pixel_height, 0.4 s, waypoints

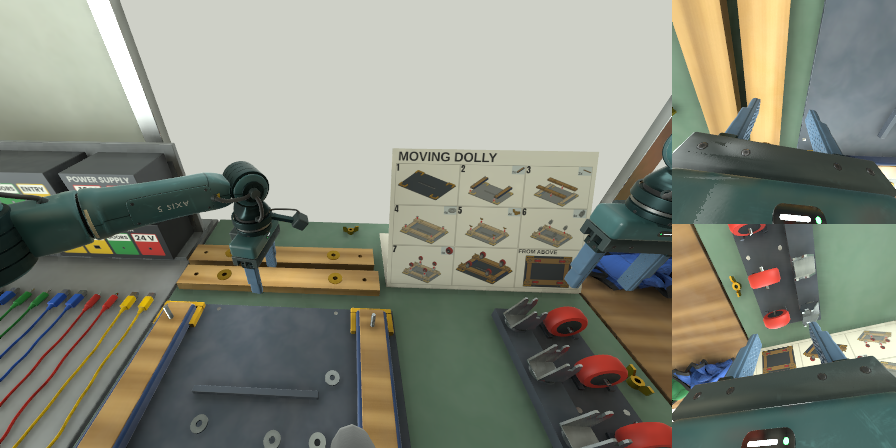R 398 316 285, 0 100 0, -100 0 6, 67. L -148 428 401, 0 100 -2, -20 -2 -98, 64. Base. Camera 481, 0 60 80, 100 0 0

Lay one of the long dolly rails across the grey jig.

R601279166 L278271032501482500500 B500500500
